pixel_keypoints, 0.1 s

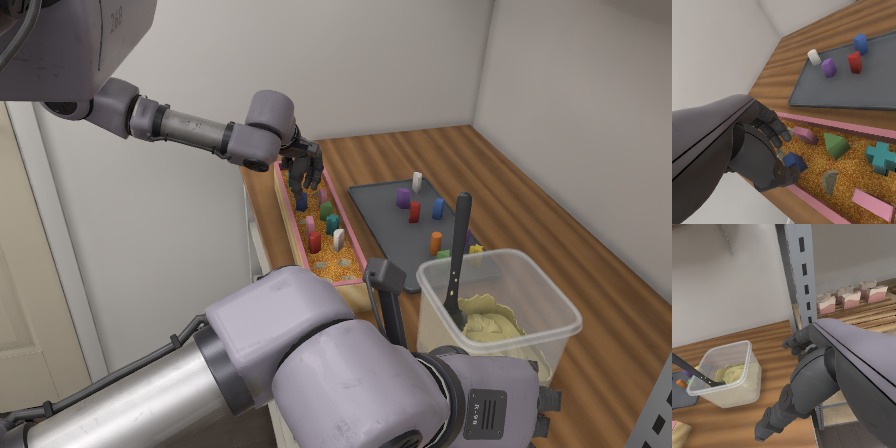R 117 133 524, 0 15 99, 99 13 -2, 96, tips 15 -12 123, 26 105 124, 5 106 125, -16 106 122, -40 102 103. L -62 -71 1172, -5 82 57, -44 49 -75, 34, tips 15 -22 124, 23 -72 125, 5 -72 126, -11 -40 66, -27 -37 59. Base. Camera 698, 3 -83 -56

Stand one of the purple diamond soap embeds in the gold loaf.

R665743500t500500500 L487351502477441501493423503t500500500i500500500m500500500r500500500l500500500 B500500500
